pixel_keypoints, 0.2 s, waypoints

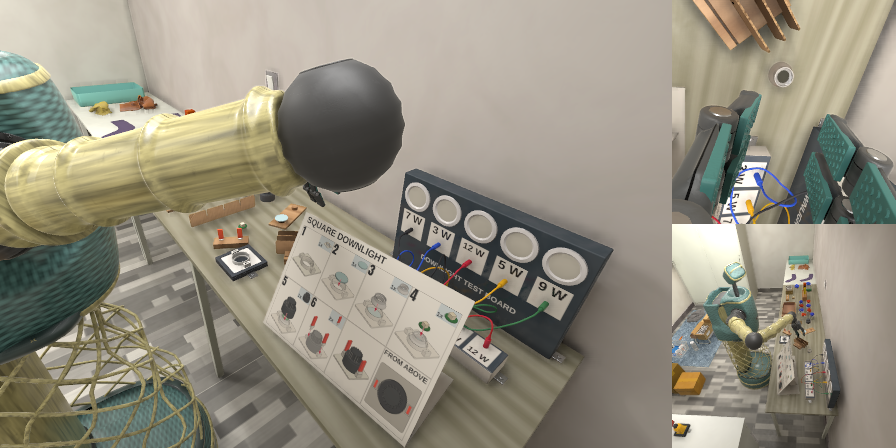R -31 -86 931, 25 67 70, 72 -61 33, 44. Base. Camera 685, 4 -85 -53

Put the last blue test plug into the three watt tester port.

done
